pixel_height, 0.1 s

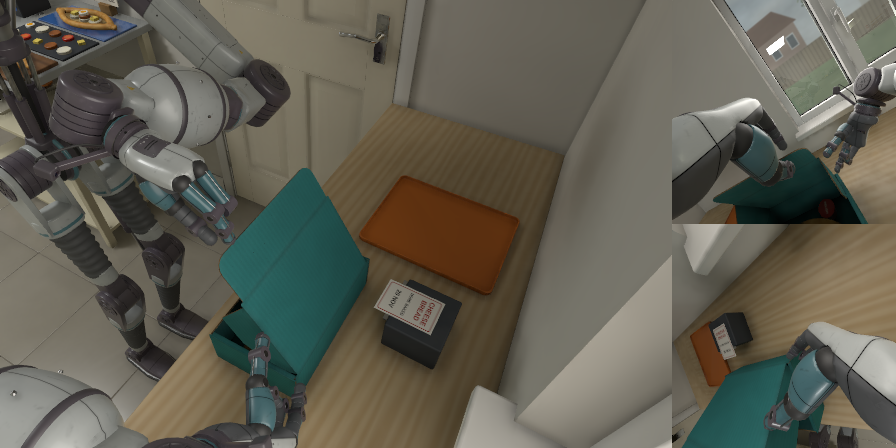R -66 644 285, 10 19 98, 41 88 -21, 71, tips 21 -4 153, 21 120 155, 9 54 93. L -159 473 413, 49 83 -26, -74 55 39, 11, tips 22 -36 153, 23 -81 155, 9 -55 93. Base. Camera 783, 2 74 68, 100 -3 0

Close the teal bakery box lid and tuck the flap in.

R290359137502501503501t500501500i500501500m500500499 L227240298501500501501t500500500i500500500m500500500 B500500500
